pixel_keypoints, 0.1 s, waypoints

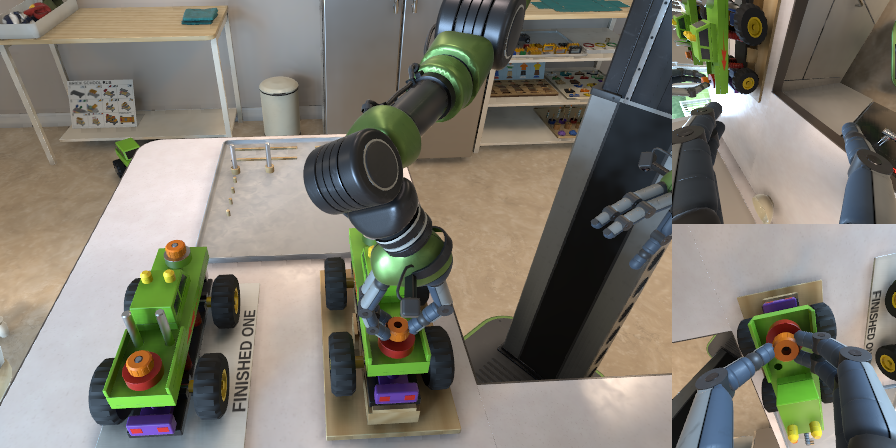R 81 127 605, -3 78 63, -100 -5 2, 18, tips 0 -17 143, 12 19 146, -12 17 145. L 428 29 707, -65 71 28, 68 39 62, 126, tips 0 75 145, 12 -74 147, -12 -74 147. Base. Camera 1567, 0 -78 -63

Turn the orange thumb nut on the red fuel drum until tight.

R574545495570654492555641505t500524488i500477490m500479492 L852440501799553500769499500 B500500500
